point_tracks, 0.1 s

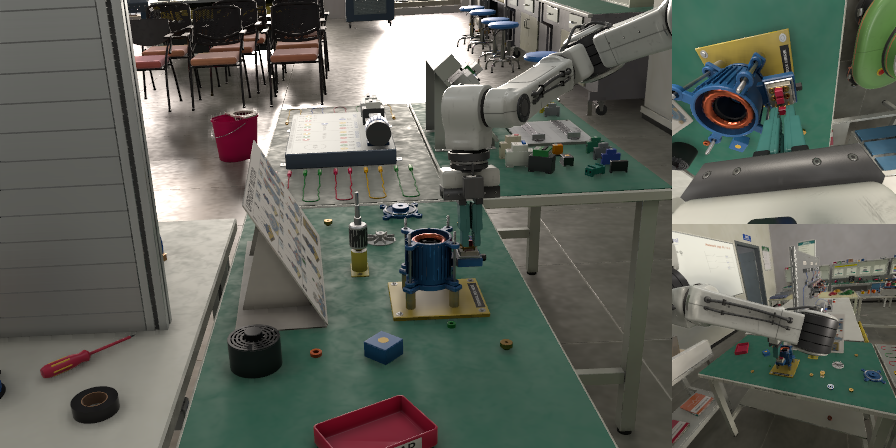R 232 25 1320, 5 97 22, 100 -6 0, 9. Base. Camera 1369, -5 -93 -36
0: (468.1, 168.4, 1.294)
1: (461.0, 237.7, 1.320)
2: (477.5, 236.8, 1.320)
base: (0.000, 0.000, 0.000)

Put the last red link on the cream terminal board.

0: (467.8, 167.2, 1.294)
1: (463.2, 236.5, 1.319)
2: (475.1, 235.8, 1.319)
